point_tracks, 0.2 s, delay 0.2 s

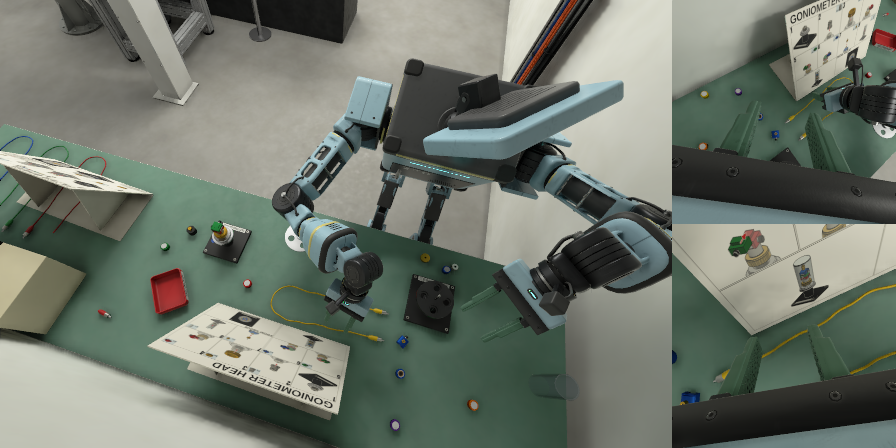R 5 265 852, -28 77 57, -87 -46 19, 49. L 257 175 569, -64 60 48, -46 -80 38, 48. Base. Camera 986, 3 -43 -90
0: (350.5, 292.7, 0.783)
1: (347.9, 327.9, 0.846)
2: (325.7, 314.5, 0.859)
10: (541.2, 286.8, 0.511)
11: (465.8, 302.9, 0.582)
12: (489.8, 337.7, 0.556)
base: (0.000, 0.000, 0.000)

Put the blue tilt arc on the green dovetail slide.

0: (388.2, 307.9, 0.782)
1: (382.2, 340.6, 0.849)
2: (360.3, 325.8, 0.864)
10: (541.2, 286.8, 0.511)
11: (465.8, 302.8, 0.582)
12: (489.8, 337.7, 0.556)
